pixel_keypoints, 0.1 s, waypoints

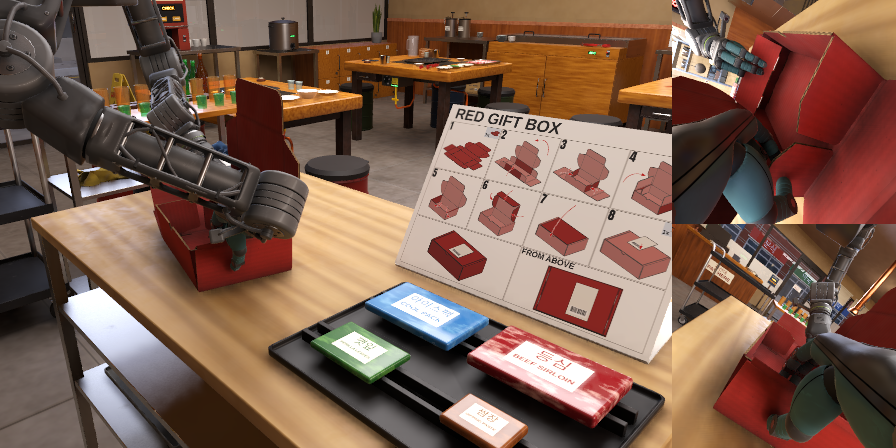R -173 49 938, -18 72 67, -46 -66 59, 41, tips 15 25 124, 24 82 126, 6 81 125, -10 41 58. L -218 -31 1169, 47 73 50, -39 -33 86, 0, tips 17 -33 106, 20 -52 107, 6 -45 62, -10 -43 56. Base. Camera 1262, -1 -93 -37

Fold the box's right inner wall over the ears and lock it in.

R398469514397564516387534507t500506499i500497500m500496500r500500505 L360409503393474507396481500t500509501i498489500m500501503r500501502 B500499500
